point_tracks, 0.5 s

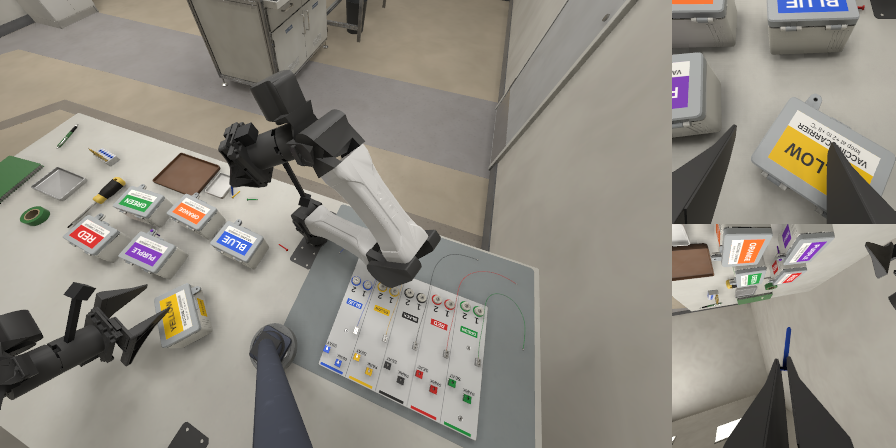R -204 -85 471, -93 19 33, 0 86 -52, 7. L -399 165 502, 36 -18 92, 79 59 -19, 75. Camera 627, 0 -48 -88
0: (285.3, 165.1, 0.432)
1: (236.6, 176.5, 0.478)
2: (233.6, 186.4, 0.465)
10: (74.7, 333.0, 0.392)
11: (165.6, 313.3, 0.492)
12: (138.0, 284.9, 0.511)

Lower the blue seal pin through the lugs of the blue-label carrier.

0: (276.1, 164.1, 0.460)
1: (228.2, 180.2, 0.495)
2: (229.1, 188.6, 0.490)
10: (74.8, 333.0, 0.392)
11: (165.7, 313.3, 0.492)
12: (138.0, 284.9, 0.511)
